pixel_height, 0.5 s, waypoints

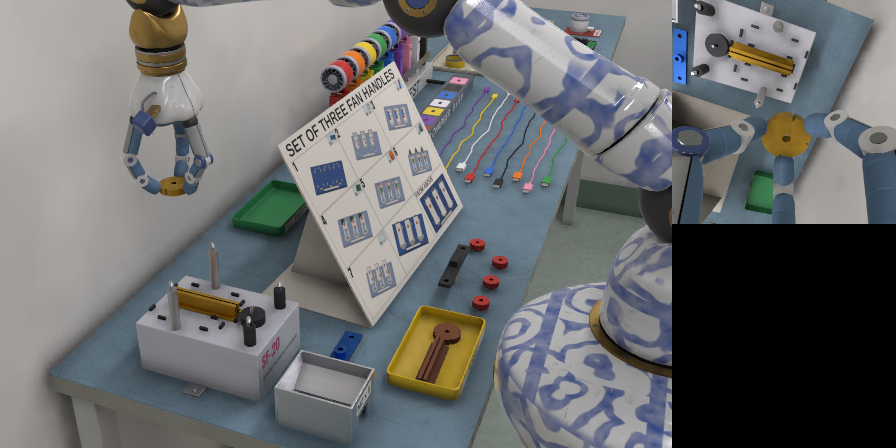R -208 460 943, 0 100 1, -82 0 58, 34, tips 0 -24 146, 24 13 146, -21 12 146. Base. Camera 714, 0 49 87, 100 0 0

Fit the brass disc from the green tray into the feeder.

R200182262500500500485t500506498i491495497m508496497 B500500500
